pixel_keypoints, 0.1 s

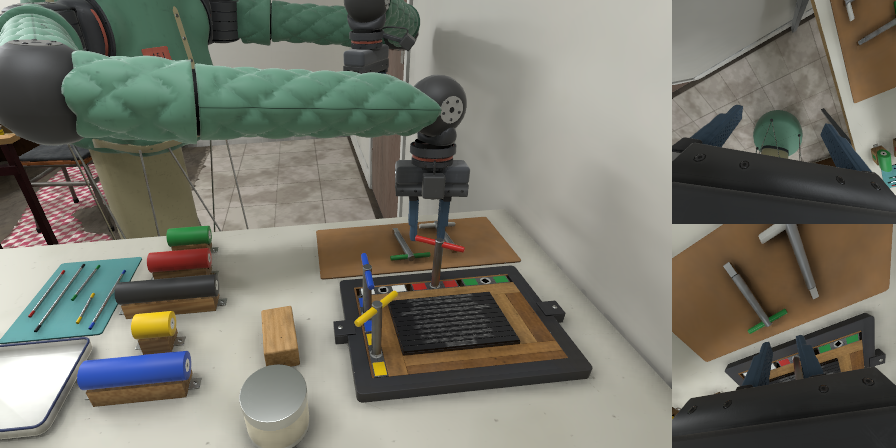R 154 15 695, 3 91 41, 99 1 -10, 34. L 67 -256 899, 4 86 52, -55 45 -70, 110. Camera 432, -4 -86 -52

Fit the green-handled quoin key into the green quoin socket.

R589414487568509511599508515 L530237500
